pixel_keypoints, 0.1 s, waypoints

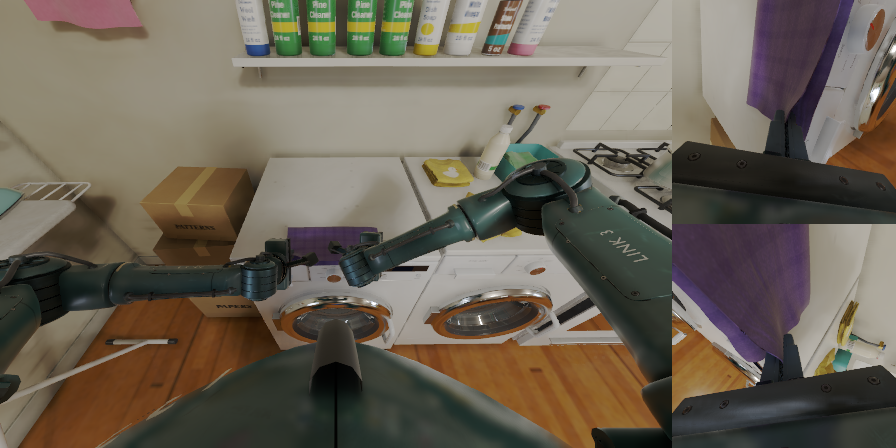R 120 68 627, 37 -8 92, 1 -100 -9, 2. L -127 83 614, 6 -8 100, 0 100 8, 2. Base. Head 0 45. Camera 1360, 0 -71 -71

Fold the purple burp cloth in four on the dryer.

R532544491541542494542522493 L439558494453552496453531494 B500500500 E503500
